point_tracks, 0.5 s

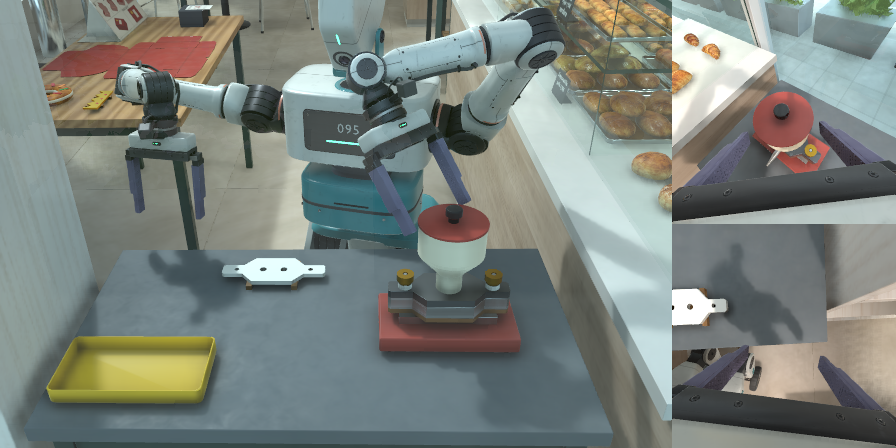R -354 -31 1402, -1 92 40, -97 -10 21, 128. L 166 -20 1095, 45 89 -1, -74 37 -56, 128. Base. Camera 788, -3 -85 -52
0: (163.0, 154.3, 1.354)
1: (200.9, 211.6, 1.386)
2: (137.0, 205.0, 1.417)
10: (402.1, 146.5, 1.097)
11: (404.7, 227.4, 1.054)
12: (463.0, 195.3, 1.137)
base: (0.000, 0.000, 0.000)

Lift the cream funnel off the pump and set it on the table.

0: (163.0, 154.2, 1.354)
1: (200.9, 211.5, 1.386)
2: (136.9, 205.0, 1.418)
10: (418.5, 179.4, 1.096)
11: (421.6, 261.7, 1.053)
12: (478.9, 227.2, 1.136)
